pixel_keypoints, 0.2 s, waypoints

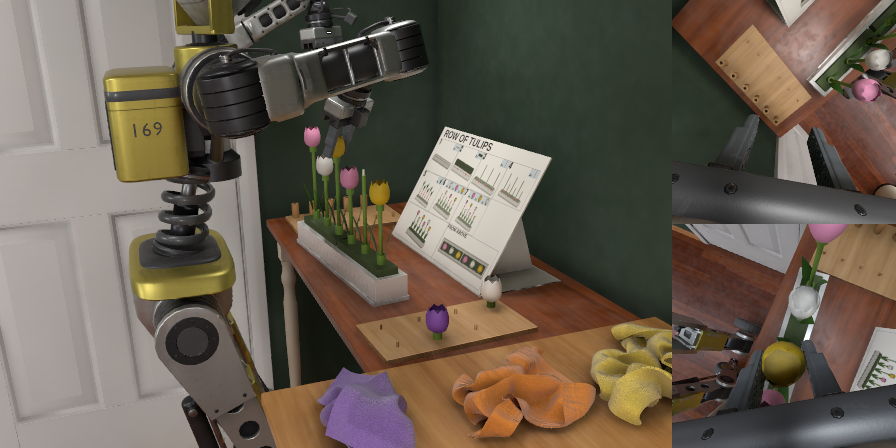R -1 -162 1428, -27 81 51, 60 -27 75, 38. L -25 -366 1640, 11 96 26, -60 27 -76, 52. Base. Camera 546, -4 -95 -31

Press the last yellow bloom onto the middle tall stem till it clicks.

R514313500488393496508384503 L484207501480283501498278501 B500500500
